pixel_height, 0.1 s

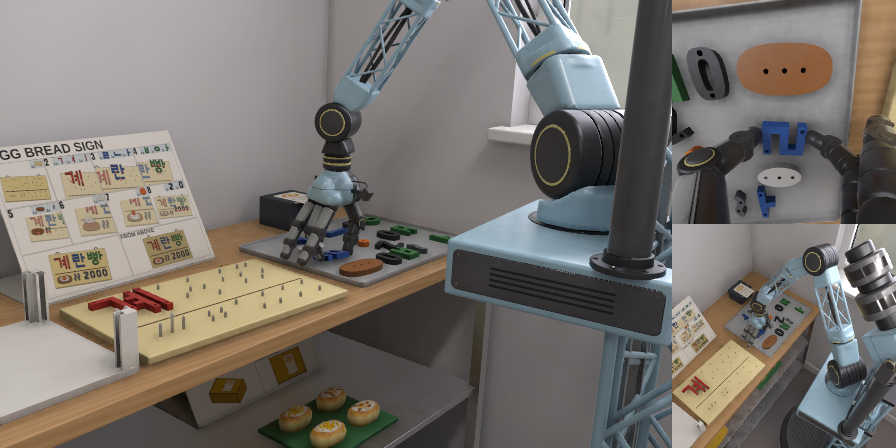R 10 458 1553, 0 100 0, -75 0 -66, 56, tips 0 -41 176, 30 112 167, 0 39 178, -30 108 169. Camera 490, 1 25 97, 100 -3 0

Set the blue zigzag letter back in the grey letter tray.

R333249028500499500485t500503499i500504497m500495499r500500500
